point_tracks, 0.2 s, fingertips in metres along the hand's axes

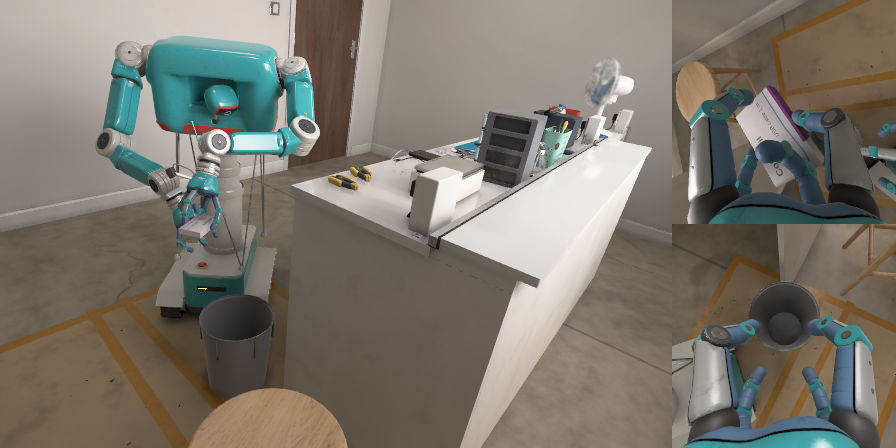R -410 54 1257, 46 86 23, -79 52 -32, 69, tips 0 -42 123, 41 0 123, 0 41 123, -41 0 123. L -365 -6 1060, -20 97 -12, -97 -18 16, 57, tips 0 21 122, 50 0 123, 0 -50 125, 17 0 79. Camera 1144, 10 -90 -43
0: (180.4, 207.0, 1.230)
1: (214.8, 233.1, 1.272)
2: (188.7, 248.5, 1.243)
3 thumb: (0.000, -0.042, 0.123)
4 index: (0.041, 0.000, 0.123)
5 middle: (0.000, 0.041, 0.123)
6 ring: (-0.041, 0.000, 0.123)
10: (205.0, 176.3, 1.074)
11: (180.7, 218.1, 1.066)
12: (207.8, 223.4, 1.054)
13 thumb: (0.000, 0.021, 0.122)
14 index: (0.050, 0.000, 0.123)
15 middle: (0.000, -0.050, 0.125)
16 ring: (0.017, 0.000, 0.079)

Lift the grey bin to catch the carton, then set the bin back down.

0: (180.9, 212.4, 1.239)
1: (215.1, 238.1, 1.280)
2: (189.1, 253.6, 1.252)
10: (205.3, 182.5, 1.082)
11: (183.7, 224.6, 1.073)
12: (205.5, 228.8, 1.063)
13 thumb: (0.000, 0.011, 0.117)
14 index: (0.051, 0.000, 0.123)
15 middle: (0.000, -0.035, 0.125)
